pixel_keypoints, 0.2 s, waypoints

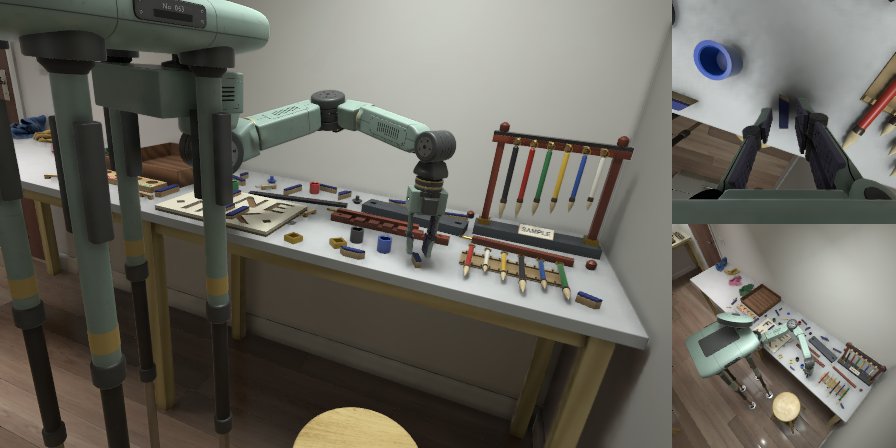R 200 55 1009, -8 93 36, 100 6 6, 30. Base. Camera 1243, 8 -93 -36

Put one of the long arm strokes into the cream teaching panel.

R587471506570539505590541505 B500500500
